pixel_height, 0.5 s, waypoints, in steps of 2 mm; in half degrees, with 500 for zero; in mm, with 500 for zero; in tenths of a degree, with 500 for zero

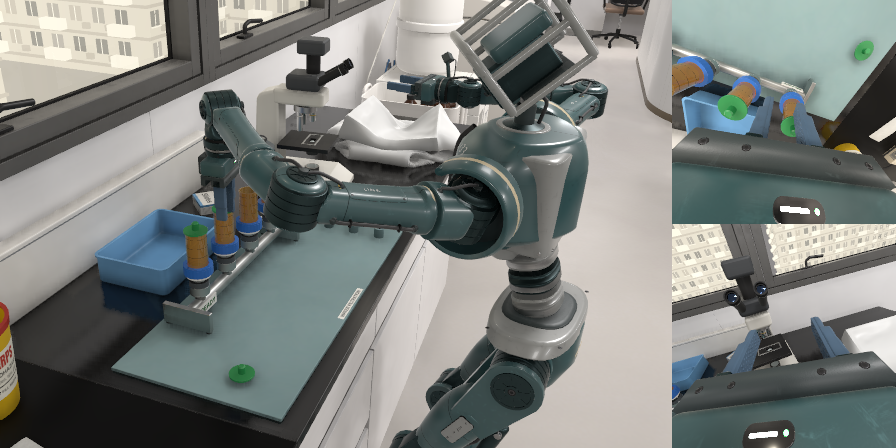R 187 471 1814, -86 1 50, 50 -1 86, 72. L -200 567 1169, 0 100 1, -23 1 -97, 30. Base. Camera 1662, 1 45 89, 100 -3 0

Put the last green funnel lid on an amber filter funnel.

R397081596 L235297496500499500500 B500500500
